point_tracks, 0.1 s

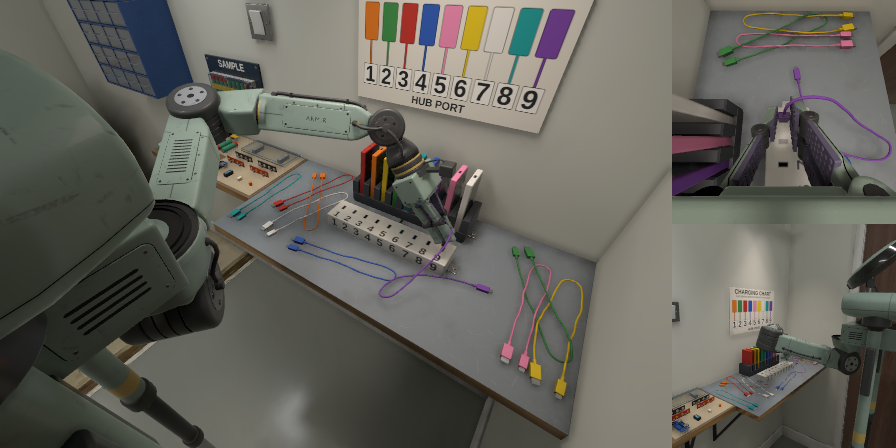R 226 15 643, 53 81 23, -59 55 -59, 15. Base. Camera 534, -4 -75 -66
0: (416.5, 181.7, 0.615)
1: (446.9, 225.7, 0.654)
2: (440.4, 235.3, 0.633)
base: (0.000, 0.000, 0.000)

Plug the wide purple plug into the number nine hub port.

0: (415.7, 183.5, 0.620)
1: (445.1, 228.3, 0.655)
2: (440.3, 235.4, 0.640)
